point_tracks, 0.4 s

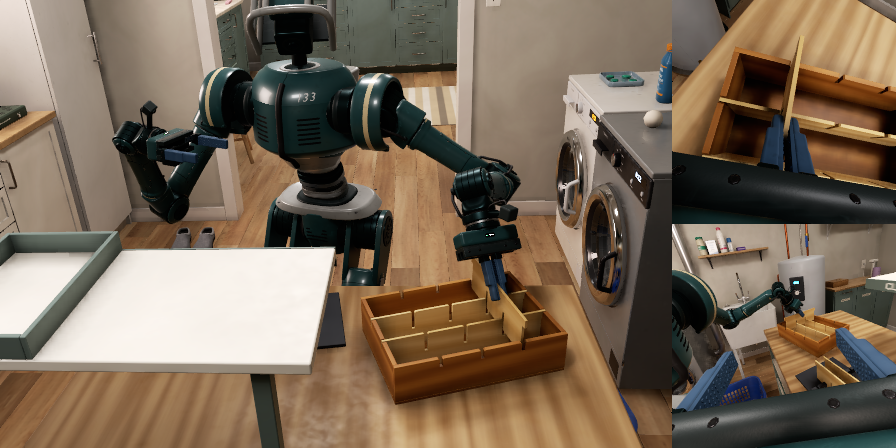R -278 -159 1392, 92 18 -34, -38 35 -85, 110. L 299 128 1177, 18 96 -19, -97 15 -17, 4. Base. Camera 1632, -7 -89 -44
0: (161.0, 142.3, 1.433)
1: (222.8, 142.3, 1.448)
2: (189.7, 157.7, 1.337)
10: (482.7, 229.6, 1.200)
11: (491.4, 293.8, 1.175)
12: (503.6, 291.5, 1.179)
base: (0.000, 0.000, 0.000)

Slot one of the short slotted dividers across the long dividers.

0: (161.1, 142.3, 1.433)
1: (222.8, 142.3, 1.448)
2: (189.8, 157.7, 1.337)
10: (481.0, 231.6, 1.209)
11: (491.4, 294.8, 1.181)
12: (501.5, 293.0, 1.184)
